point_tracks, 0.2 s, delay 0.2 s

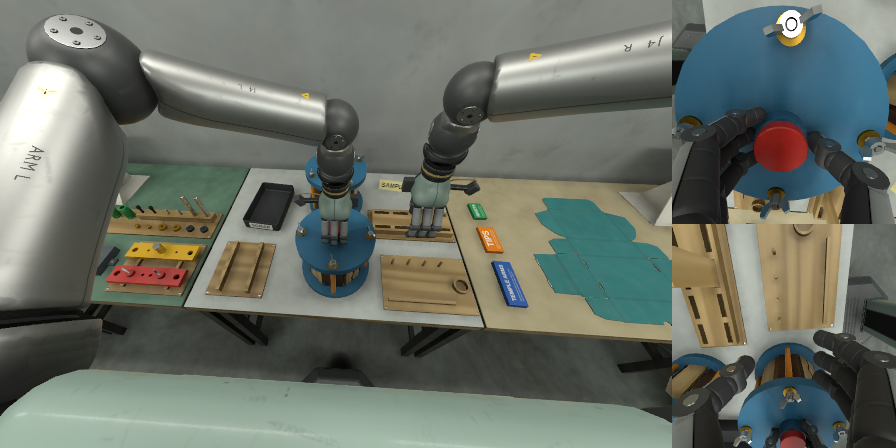R 201 -9 562, 1 63 78, -5 78 -63, 59, tips 0 -39 145, 23 38 146, 0 38 147, -23 38 146. L -1 17 614, 0 63 78, 6 -77 63, 49, tips 0 32 145, 23 -26 146, 0 -35 147, -23 -26 146. Base. Camera 680, 0 -63 -78
0: (430.2, 182.7, 0.469)
1: (412.4, 207.9, 0.587)
2: (417.7, 232.1, 0.537)
3: (0.000, -0.039, 0.145)
4: (0.023, 0.038, 0.146)
5: (0.000, 0.038, 0.147)
6: (-0.023, 0.038, 0.146)
10: (334.5, 197.7, 0.521)
11: (335.2, 219.5, 0.636)
12: (333.7, 239.5, 0.592)
13: (0.000, 0.032, 0.145)
14: (0.023, -0.026, 0.146)
15: (0.000, -0.035, 0.147)
16: (-0.023, -0.026, 0.146)
base: (0.000, 0.000, 0.000)

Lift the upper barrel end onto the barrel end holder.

0: (430.0, 182.7, 0.469)
1: (412.3, 207.9, 0.587)
2: (417.7, 232.2, 0.537)
3: (0.000, -0.040, 0.145)
10: (334.4, 197.6, 0.520)
11: (334.9, 222.0, 0.629)
12: (333.8, 236.6, 0.597)
13: (0.000, -0.007, 0.127)
14: (0.023, -0.005, 0.139)
15: (0.000, -0.004, 0.138)
16: (-0.023, -0.004, 0.139)
